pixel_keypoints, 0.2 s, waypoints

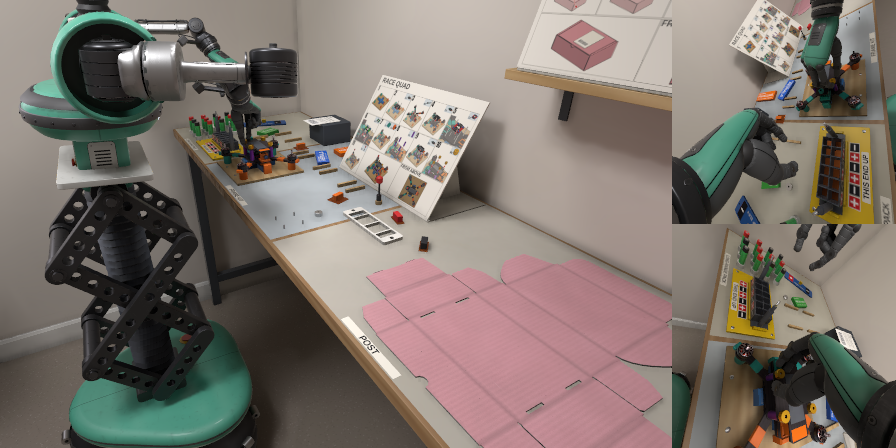R -279 -259 1350, 2 89 46, 2 -46 89, 21, tips 15 29 124, 24 65 125, 6 65 125, -10 40 66, -21 39 59. L -358 -437 1490, 1 88 47, -92 -17 35, 21, tips 15 -22 125, 16 -72 125, 6 -44 75, -10 -40 66, -21 -39 60. Base. Camera 494, -1 -88 -47

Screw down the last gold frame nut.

R404311500409373504407369497t499500500i500499500m500499499r500500500l501499501 L388247500387303501399305499t500501500i500501500m500500501r500500500l500500500 B500500500
